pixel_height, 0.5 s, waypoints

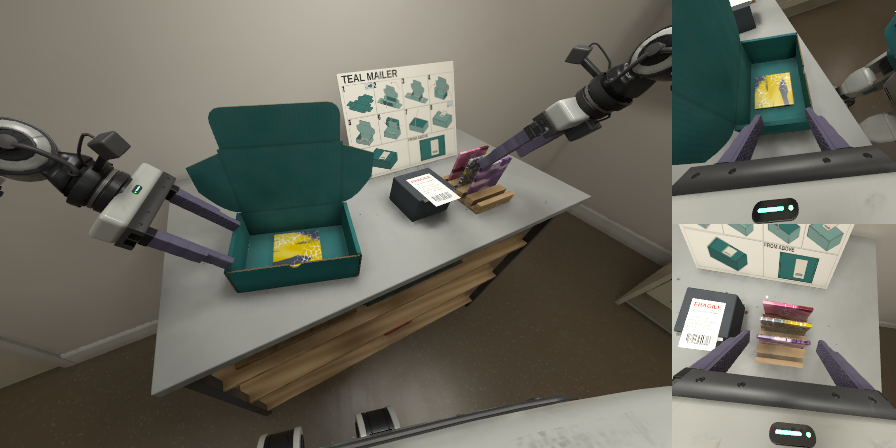R 421 283 509, -20 87 46, 91 0 41, 125. L -202 324 269, 64 76 11, 17 0 -99, 80. Base. Head -10 46. Camera 419, 0 72 70, 100 0 0

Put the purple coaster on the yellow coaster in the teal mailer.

R497160120500500500478 L228242089500500501500 B500500500 E501500
